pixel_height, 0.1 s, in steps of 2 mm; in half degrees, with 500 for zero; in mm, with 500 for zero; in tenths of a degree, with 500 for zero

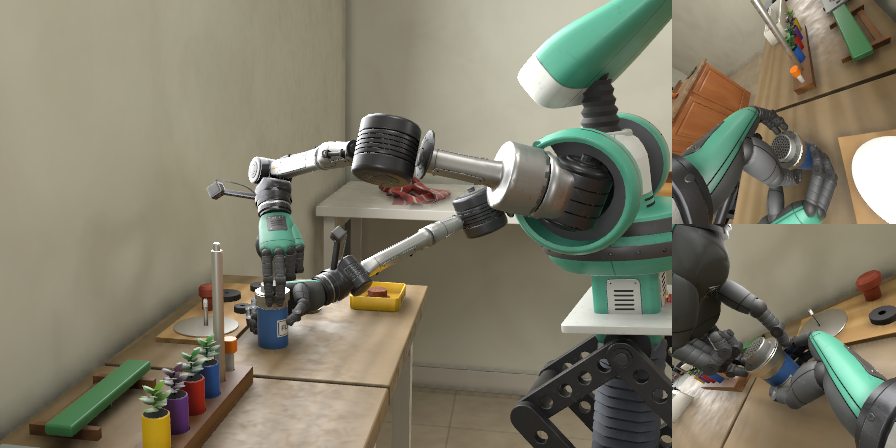R -109 457 1453, -21 25 -95, -98 -1 21, 47, tips 15 17 124, 22 78 125, 4 79 125, -12 79 122, -28 75 109. L -111 408 1449, 1 100 1, -19 -1 98, 67, tips 15 -6 124, 24 -87 125, 6 -88 126, -10 -41 66, -21 -39 60. Base. Camera 1364, 0 19 98, 100 0 0

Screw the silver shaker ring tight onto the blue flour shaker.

R272318453500500499485t501530492i499483497m500492499r500495499l500500500 L270291479501501500489t500495500i500504500m500504500r500500499l500500500 B500500500
